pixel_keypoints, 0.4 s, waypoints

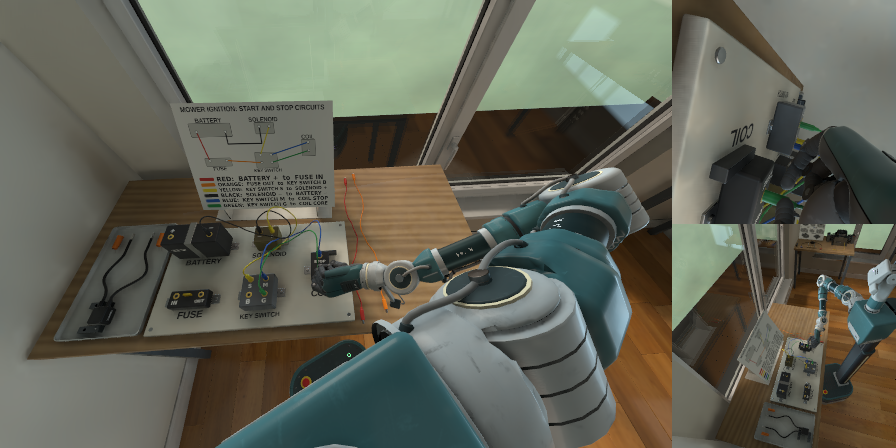R -41 122 604, -56 -30 78, -77 53 -35, 2, tips 15 35 106, 18 59 109, 6 45 62, -10 43 56, -22 42 51. Base. Head -29 57. Camera 645, 0 -54 -84

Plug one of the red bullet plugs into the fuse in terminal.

R525616453501568463492577459t502494500i499505499m500499509r500499504l501497506 B500500500 E501500
